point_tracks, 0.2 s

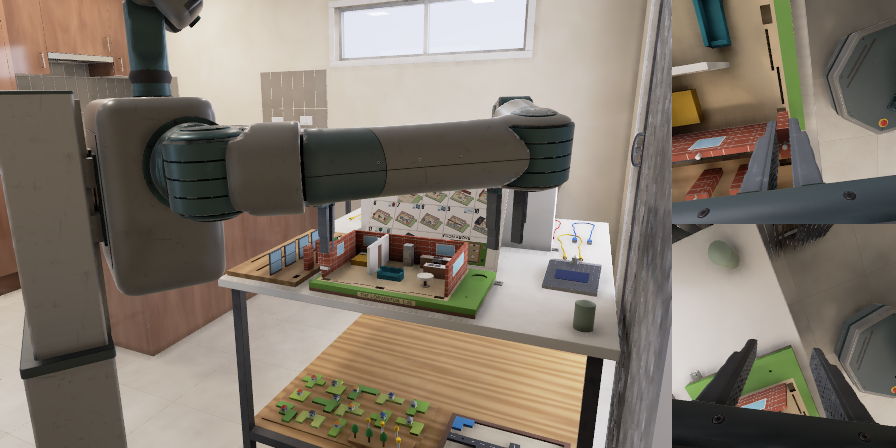R 356 34 1049, 2 97 24, -84 15 -53, 66. L -24 60 1293, 1 97 25, -45 23 -86, 13. Base. Camera 478, -2 -97 -25
0: (507.8, 182.9, 1.020)
1: (517.2, 236.1, 1.072)
2: (490.4, 242.8, 1.026)
10: (325.0, 200.7, 1.263)
11: (322.9, 247.8, 1.279)
12: (328.8, 244.4, 1.308)
base: (0.000, 0.000, 0.000)

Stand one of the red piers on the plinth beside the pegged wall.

0: (507.9, 183.1, 1.020)
1: (517.3, 236.2, 1.072)
2: (490.5, 243.0, 1.026)
10: (325.0, 208.4, 1.268)
11: (323.5, 254.9, 1.286)
12: (328.5, 251.8, 1.310)
